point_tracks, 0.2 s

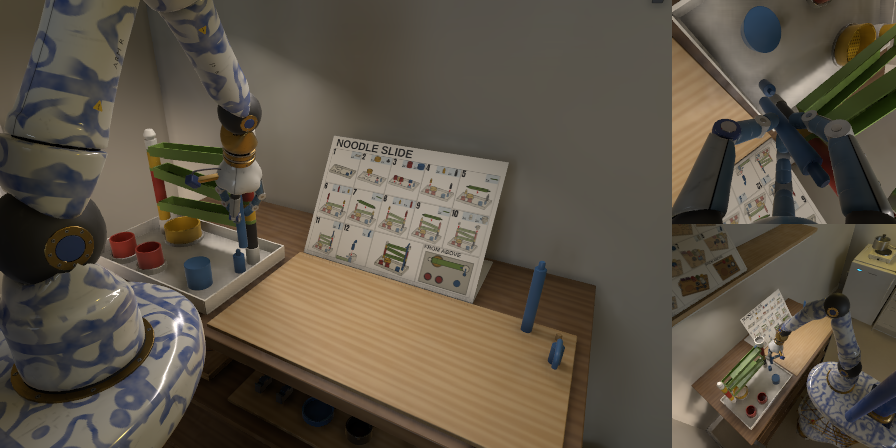R -207 -25 933, -17 66 73, 3 -74 68, 15, tips 0 -15 145, 13 7 145, -15 8 146. Base. Camera 554, 0 -90 -44
0: (238.1, 168.8, 0.845)
1: (236.1, 217.3, 0.921)
2: (239.1, 205.3, 0.944)
3: (0.000, -0.015, 0.145)
4: (0.013, 0.007, 0.145)
5: (-0.015, 0.008, 0.146)
base: (0.000, 0.000, 0.000)

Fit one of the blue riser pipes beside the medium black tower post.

0: (234.3, 169.8, 0.852)
1: (232.5, 214.7, 0.933)
2: (234.4, 207.7, 0.947)
3: (0.000, -0.002, 0.138)
4: (-0.004, -0.002, 0.135)
5: (0.004, -0.002, 0.135)
